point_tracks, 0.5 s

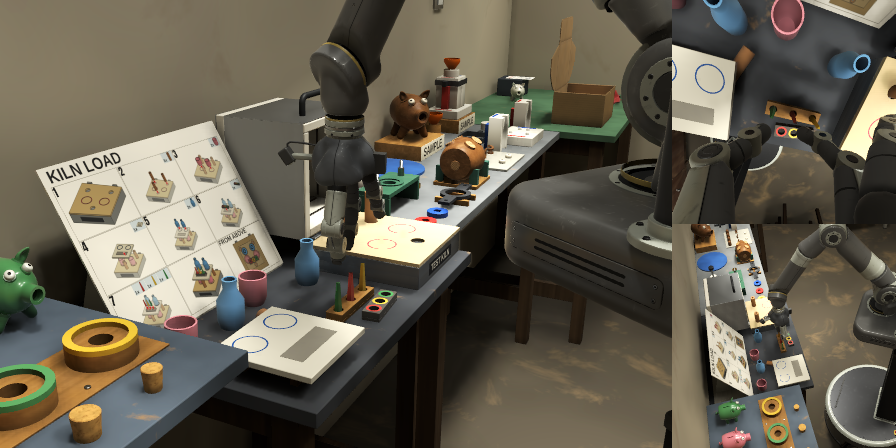R 11 30 1178, -1 94 35, 27 -33 90, 34, tips 0 -30 176, 30 122 159, 0 27 178, -30 125 156. Base. Camera 534, 0 -95 -32
0: (343.0, 168.9, 1.136)
1: (337.6, 247.9, 1.154)
2: (346.6, 235.8, 1.202)
3: (0.000, -0.030, 0.176)
4: (0.030, 0.122, 0.159)
5: (0.000, 0.027, 0.178)
6: (-0.030, 0.125, 0.156)
base: (0.000, 0.000, 0.000)

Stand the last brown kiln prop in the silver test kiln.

0: (275.1, 197.6, 1.118)
1: (271.5, 277.9, 1.132)
2: (293.3, 266.6, 1.173)
3: (0.000, -0.029, 0.176)
4: (0.030, 0.125, 0.156)
5: (0.000, 0.028, 0.178)
6: (-0.030, 0.125, 0.157)
